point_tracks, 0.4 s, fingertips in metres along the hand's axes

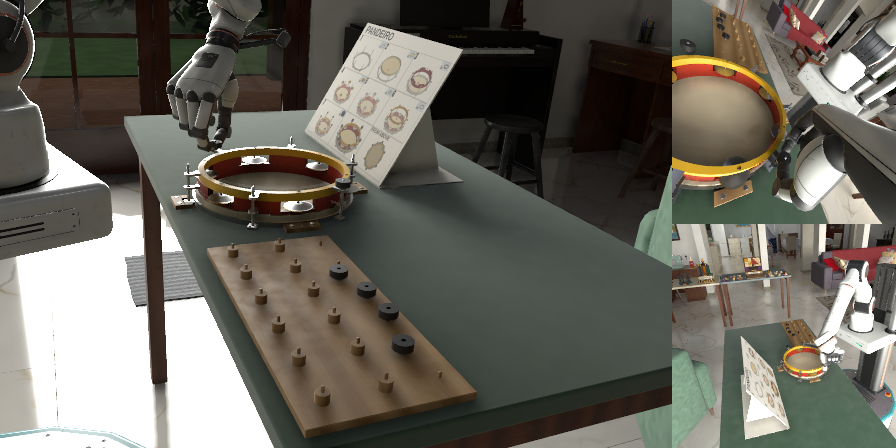R -236 -143 1285, -6 92 38, -32 34 -88, 7, tips 22 46 154, 27 84 156, 9 64 89, -14 60 80, -31 59 72. Base. Camera 426, 6 -92 -38
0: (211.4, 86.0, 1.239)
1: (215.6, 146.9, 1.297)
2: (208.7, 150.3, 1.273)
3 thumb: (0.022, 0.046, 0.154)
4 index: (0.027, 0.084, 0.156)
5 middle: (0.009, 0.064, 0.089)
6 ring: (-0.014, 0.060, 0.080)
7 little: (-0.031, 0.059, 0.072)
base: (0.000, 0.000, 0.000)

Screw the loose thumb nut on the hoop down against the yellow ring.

0: (212.5, 86.0, 1.239)
1: (216.9, 147.6, 1.293)
2: (209.0, 149.5, 1.278)
3 thumb: (0.028, 0.063, 0.146)
4 index: (0.029, 0.069, 0.148)
6 ring: (-0.015, 0.060, 0.079)
7 little: (-0.030, 0.059, 0.073)
